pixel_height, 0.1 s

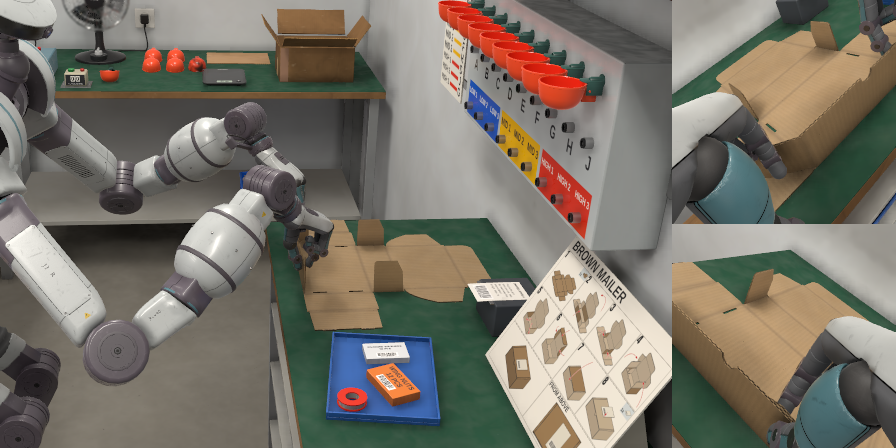R -30 890 1755, -7 99 12, 87 0 49, 0, tips 22 43 152, 25 69 153, 9 56 79. L -96 893 2002, -4 99 -14, -97 -1 25, 28, tips 21 -24 153, 22 -91 155, 9 -54 93. Base. Camera 952, 2 41 91, 100 -4 0

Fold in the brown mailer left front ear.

R304262060500499500501t502522492i504478491m500500500 L290216060500500500501t500500500i499498500m500500501
